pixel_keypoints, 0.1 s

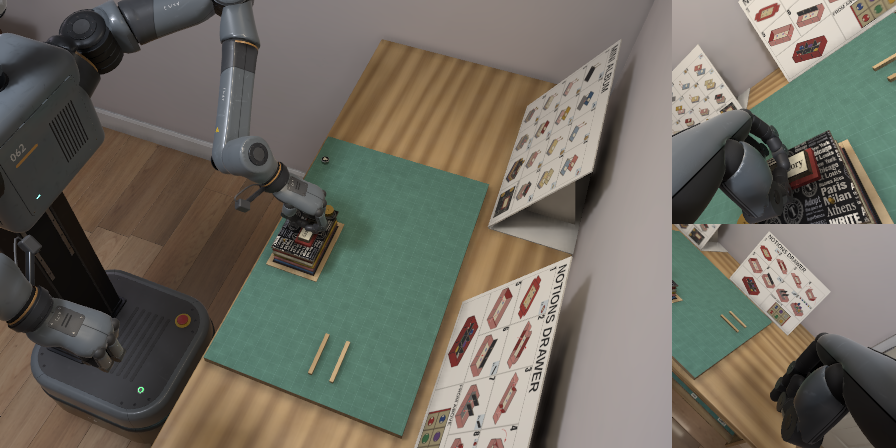R -350 192 993, 0 59 81, 98 17 -12, 0, tips 23 44 80, 23 47 124, 6 44 75, -13 41 66. L -57 8 1372, 5 59 81, -99 -10 13, 0, tips 16 -40 105, 24 -49 107, 6 -45 64, -13 -42 57. Base. Camera 1205, 0 -59 -81

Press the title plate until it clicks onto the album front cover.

R248632500264685500280690500t500500500i500499500m500500500r500500500 L468455505466506505478508505t502494499i500505498m500499500r500500500 B500500500
